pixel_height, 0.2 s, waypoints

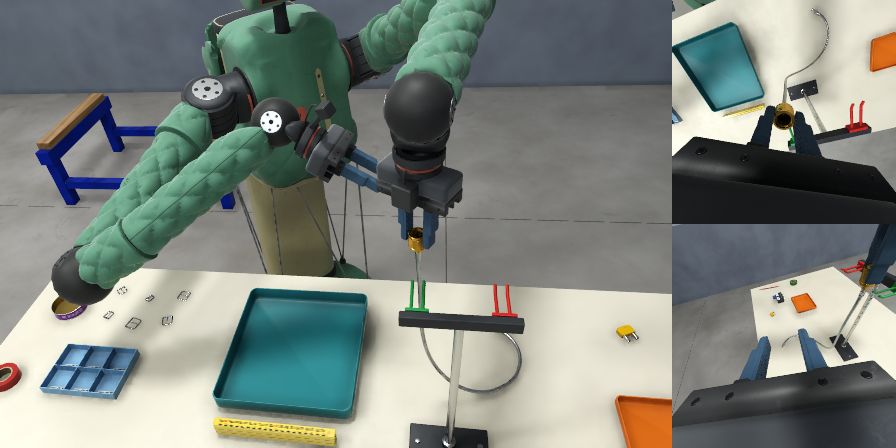R 29 536 776, 85 44 -30, -30 -7 -95, 40. L 76 519 594, 0 100 0, 78 0 -63, 27. Camera 930, -6 63 77, 100 9 0

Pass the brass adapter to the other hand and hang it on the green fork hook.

R378176395 L419243412500500500473
